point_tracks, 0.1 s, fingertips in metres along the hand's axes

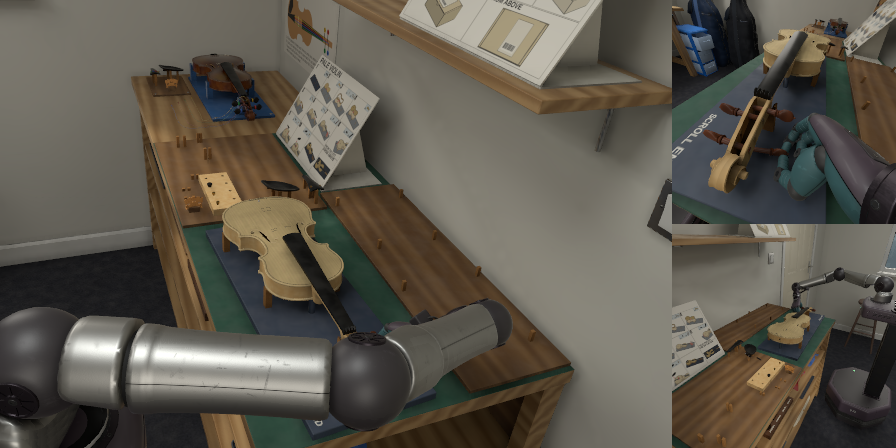R 76 265 1049, -50 82 28, -40 -50 76, 0, tips 18 36 106, 20 52 107, 7 43 66, -9 41 58, -21 40 53. Base. Camera 775, 8 -85 -52
0: (413.3, 318.7, 1.015)
1: (380.1, 374.5, 1.041)
2: (375.0, 366.7, 1.056)
3 thumb: (0.018, 0.036, 0.106)
4 index: (0.020, 0.052, 0.107)
5 middle: (0.007, 0.043, 0.066)
6 ring: (-0.009, 0.041, 0.058)
7 little: (-0.021, 0.040, 0.053)
base: (0.000, 0.000, 0.000)

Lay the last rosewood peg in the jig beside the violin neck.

0: (421.7, 319.3, 1.016)
1: (387.6, 374.3, 1.043)
2: (382.7, 366.3, 1.059)
3 thumb: (0.018, 0.040, 0.104)
4 index: (0.020, 0.049, 0.106)
5 middle: (0.007, 0.044, 0.063)
6 ring: (-0.009, 0.041, 0.057)
7 little: (-0.021, 0.041, 0.052)
